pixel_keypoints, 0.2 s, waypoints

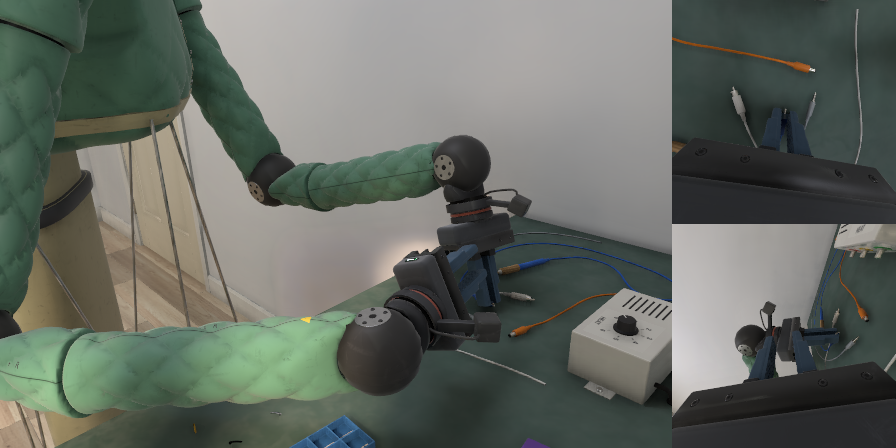R 175 52 696, 63 -38 68, 38 91 15, 24. L 234 112 833, 21 98 4, -86 21 -46, 10. Camera 1252, -6 -93 -37

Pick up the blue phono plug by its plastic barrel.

R586627500627536500639583500 L636482508644599494656594493
